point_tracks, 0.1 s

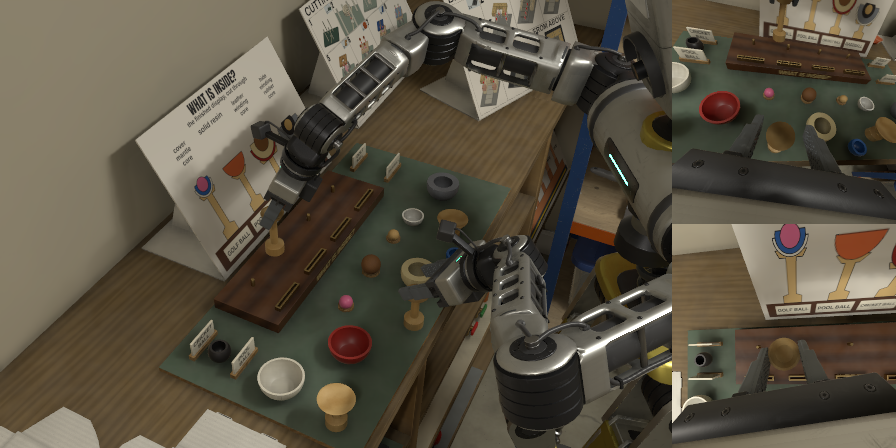R -109 -19 1316, -40 61 69, 30 -62 72, 39. L 134 94 1244, -60 19 78, 61 -51 60, 56. Base. Camera 992, 0 -76 -65
0: (297.0, 166.0, 1.234)
1: (265.3, 222.5, 1.295)
2: (277.7, 201.6, 1.338)
10: (472.4, 269.9, 1.151)
11: (430.2, 267.8, 1.267)
12: (404.6, 293.9, 1.221)
base: (0.000, 0.000, 0.000)

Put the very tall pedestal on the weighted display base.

0: (282.7, 181.3, 1.207)
1: (251.2, 237.2, 1.270)
2: (263.0, 217.6, 1.308)
